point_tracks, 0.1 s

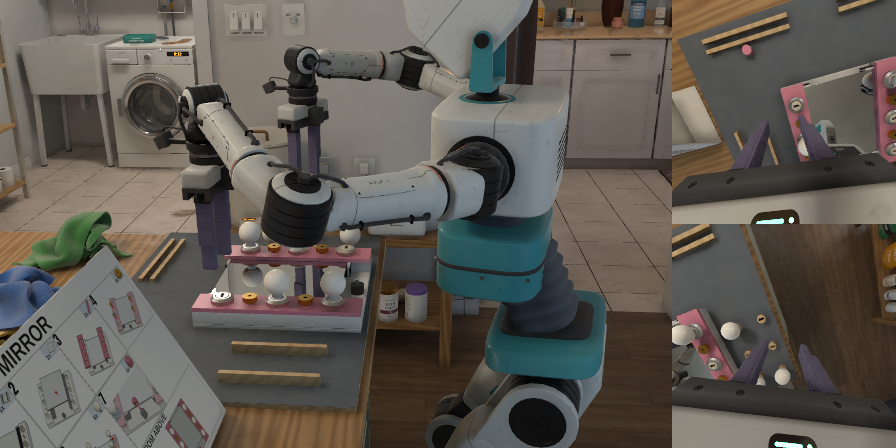R -70 -113 1734, 2 94 35, 57 -30 77, 57. L -202 52 1292, 2 94 35, 23 -35 91, 54. Base. Camera 651, -2 -94 -35
0: (302.8, 121.8, 1.691)
1: (294.3, 177.7, 1.704)
2: (314.4, 169.3, 1.763)
10: (210.7, 186.5, 1.250)
11: (224.1, 245.7, 1.326)
12: (207.9, 262.3, 1.259)
base: (0.000, 0.000, 0.000)

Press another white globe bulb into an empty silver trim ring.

0: (311.2, 127.3, 1.668)
1: (301.8, 184.3, 1.679)
2: (323.3, 175.0, 1.742)
10: (210.8, 186.6, 1.250)
11: (224.2, 245.7, 1.326)
12: (208.0, 262.3, 1.259)
